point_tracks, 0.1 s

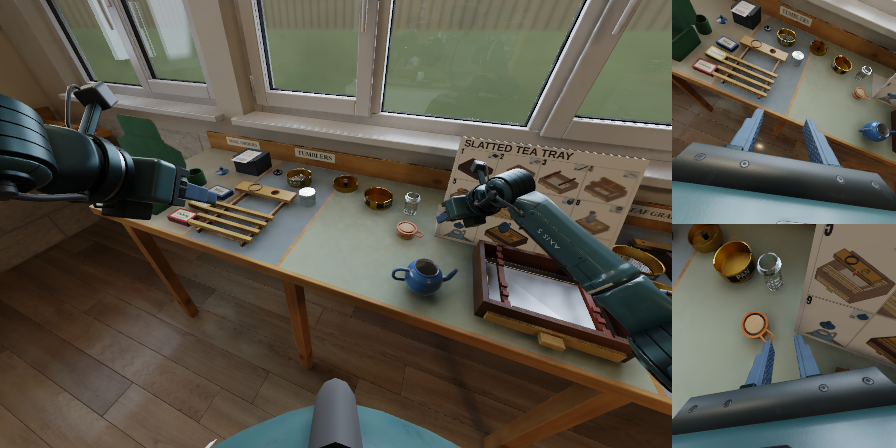R 300 -16 661, -12 24 96, 98 -12 15, 29. L -230 -45 388, 13 7 99, 98 11 -14, 56. Base. Head 0 39. Camera 1317, 0 -78 -63
0: (476.4, 202.7, 0.546)
1: (438.1, 218.1, 0.658)
2: (454.6, 216.0, 0.665)
10: (110.1, 174.5, 0.269)
11: (211.0, 196.6, 0.382)
12: (168.0, 192.1, 0.393)
base: (0.000, 0.000, 0.000)
head: (-0.001, 0.682)

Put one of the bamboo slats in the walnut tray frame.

0: (476.4, 202.7, 0.546)
1: (438.1, 218.1, 0.657)
2: (454.7, 216.0, 0.665)
10: (110.1, 174.5, 0.269)
11: (211.0, 196.6, 0.382)
12: (168.0, 192.2, 0.393)
base: (0.034, 0.004, 0.115)
head: (0.000, 0.682)
